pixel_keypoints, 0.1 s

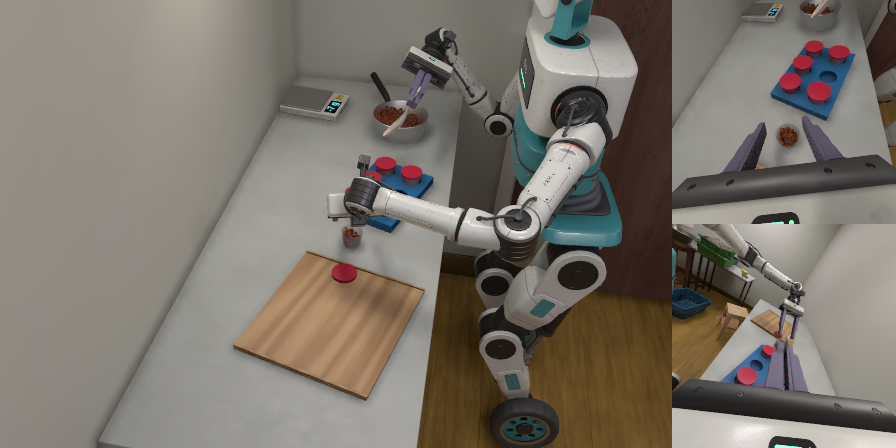R 200 -318 1770, -34 76 -56, -89 -46 -8, 3. L 37 -21 1610, -7 14 99, 100 -4 8, 67. Base. Camera 1091, 1 -78 -63

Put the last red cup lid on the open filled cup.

R588273500578319500572314500 L515473483533493481493490486 B500500500
